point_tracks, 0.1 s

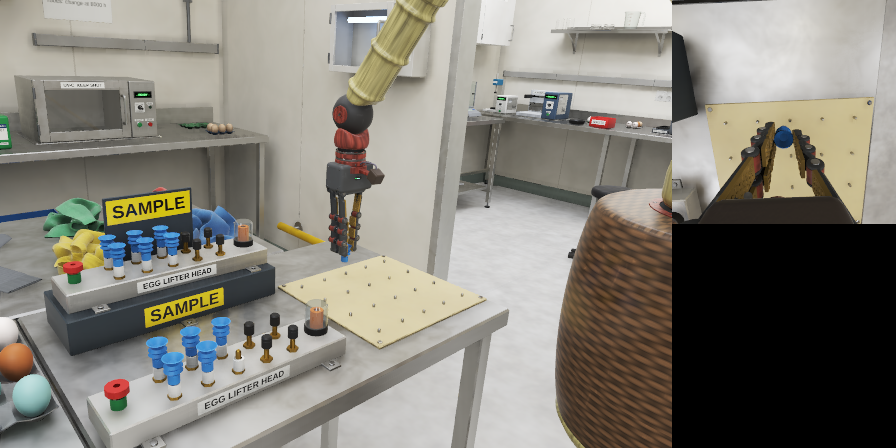R 21 42 1128, -5 95 31, 75 -17 64, 24. Base. Camera 1319, 5 -95 -31
0: (347.8, 188.7, 1.091)
1: (337.2, 244.3, 1.114)
2: (352.4, 240.4, 1.142)
base: (0.000, 0.000, 0.000)

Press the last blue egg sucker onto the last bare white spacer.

0: (340.6, 184.8, 1.043)
1: (334.3, 242.0, 1.073)
2: (341.6, 240.1, 1.086)
